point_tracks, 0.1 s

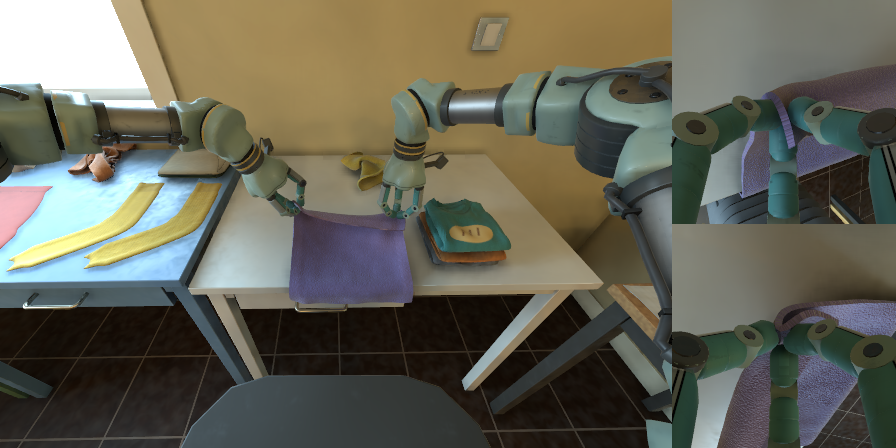R 143 -27 632, 0 75 67, -17 66 -73, 3, tips 0 -12 145, 7 4 144, -7 4 144. L -94 -43 621, 43 49 76, 75 -66 0, 3, tips 0 11 145, 7 -5 145, -8 -5 145. Base. Head 0 41. Camera 1305, 0 -75 -66
0: (404.5, 166.2, 0.552)
1: (395.8, 208.5, 0.640)
2: (395.7, 214.6, 0.623)
3: (0.000, -0.012, 0.145)
4: (0.007, 0.004, 0.144)
5: (-0.007, 0.004, 0.144)
10: (261.3, 171.7, 0.530)
11: (298.2, 201.2, 0.621)
12: (290.6, 207.9, 0.622)
13: (0.000, 0.011, 0.145)
14: (0.007, -0.005, 0.145)
15: (-0.008, -0.005, 0.145)
base: (0.000, 0.000, 0.000)
head: (-0.002, 0.719)

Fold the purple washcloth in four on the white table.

0: (403.7, 165.0, 0.556)
1: (395.2, 207.5, 0.644)
2: (395.1, 212.8, 0.629)
3: (0.000, -0.002, 0.140)
4: (-0.004, -0.002, 0.137)
5: (0.003, -0.002, 0.137)
10: (261.5, 170.7, 0.531)
11: (297.8, 200.8, 0.623)
12: (291.3, 206.5, 0.623)
13: (0.000, 0.006, 0.143)
14: (0.000, 0.000, 0.140)
15: (0.000, 0.000, 0.141)
head: (-0.001, 0.721)
